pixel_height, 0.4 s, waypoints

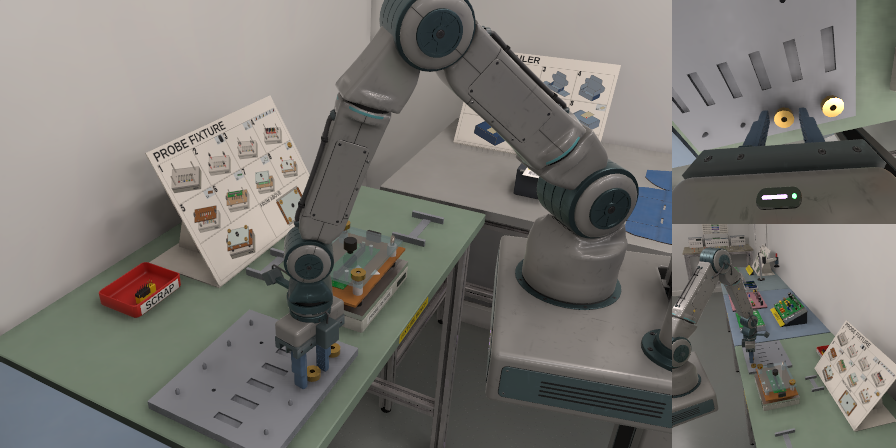R -38 694 764, 0 100 -1, 64 0 77, 42. Base. Camera 725, 0 48 88, 100 0 0

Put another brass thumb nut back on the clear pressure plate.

R311370031500500500479 B500500500
